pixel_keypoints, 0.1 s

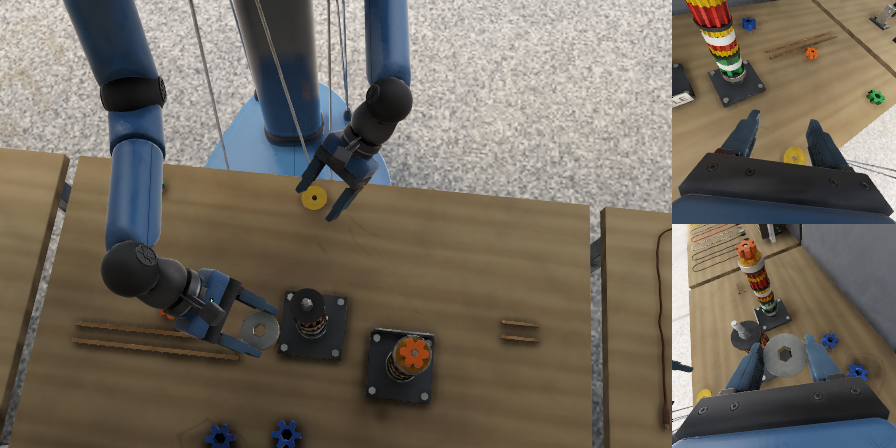R -117 161 973, 70 45 55, -36 89 -28, 57. L -31 -43 1143, -52 70 49, -70 -68 22, 66. Base. Camera 1220, -1 -30 -95

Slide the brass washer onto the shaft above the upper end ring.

R372596465445600470434666472 L508369542460428538496468540 B500500500
